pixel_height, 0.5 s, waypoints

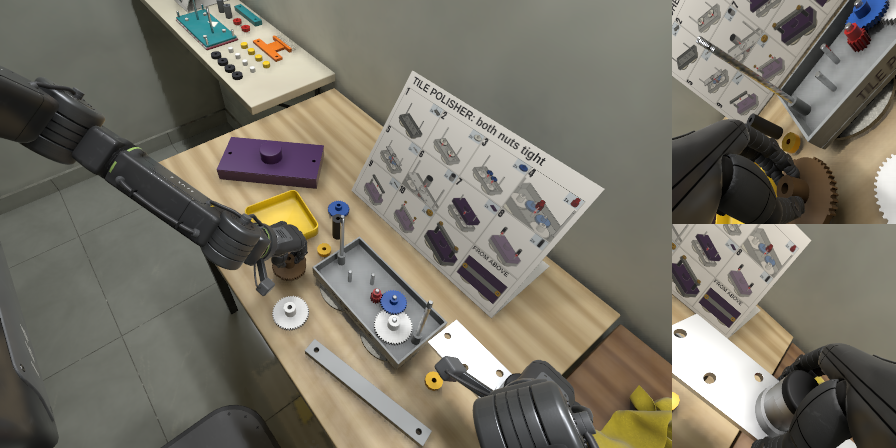R 219 527 139, -2 100 1, 80 1 60, 50, tips 14 8 105, 20 71 106, 5 71 105, -8 36 47, -18 35 42. L -88 668 437, -10 98 15, -78 2 -62, 14, tips 11 -26 104, 20 -51 105, 5 -53 105, -9 -36 47, -18 -35 43. Base. Camera 724, 0 79 62, 100 0 0

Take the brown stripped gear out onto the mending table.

R512400198500500500485t501531493i499483498m500484496r500500500l500500501 L288267026500499500486t503486496i498507498m500507497r500501501l500500500 B500500500
